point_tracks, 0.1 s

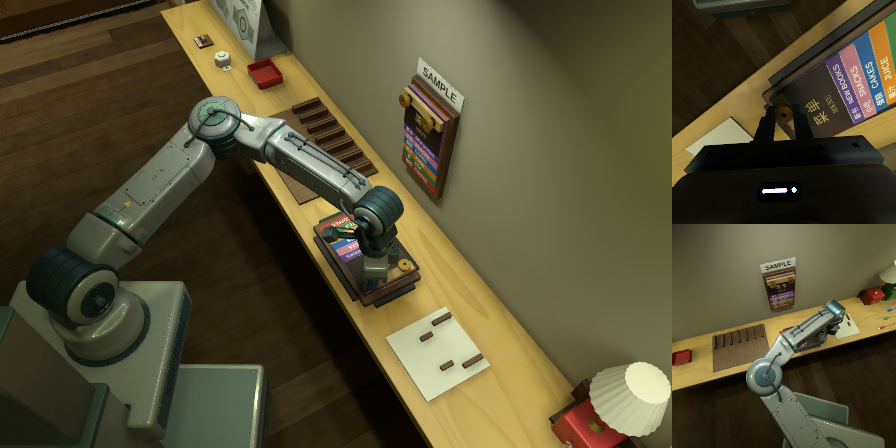R 75 114 1092, 1 61 79, 2 -79 61, 24. Base. Camera 984, -1 -61 -79
0: (374.2, 244.3, 0.997)
1: (371.5, 286.8, 1.078)
2: (371.0, 268.8, 1.105)
base: (0.000, 0.000, 0.000)

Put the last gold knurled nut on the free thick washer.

0: (374.2, 243.5, 0.998)
1: (369.9, 281.2, 1.087)
2: (372.6, 273.4, 1.098)
